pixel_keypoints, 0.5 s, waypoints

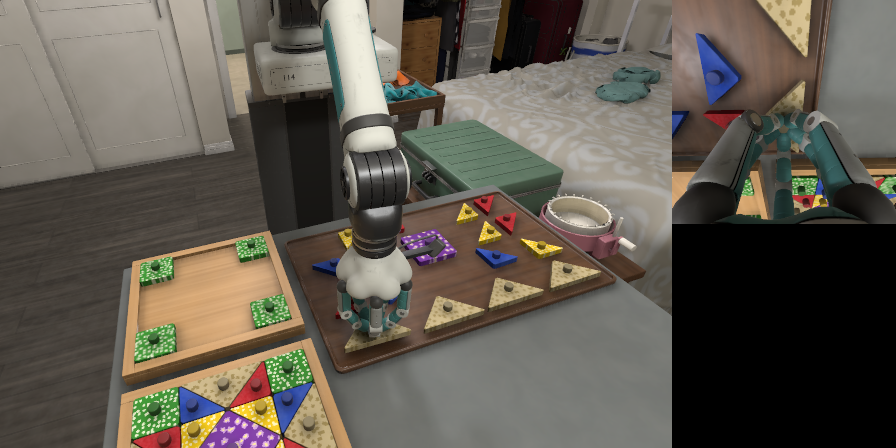R 58 151 641, 4 82 58, -58 49 -65, 10, tips 0 -13 147, 12 -4 147, 7 10 147, -8 10 146, -13 -4 146. Base. Camera 537, -4 -82 -58

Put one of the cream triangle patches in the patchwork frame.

R502516455509606456501618465t500505497i494502497m496494496r504494496l506502497 B500500500
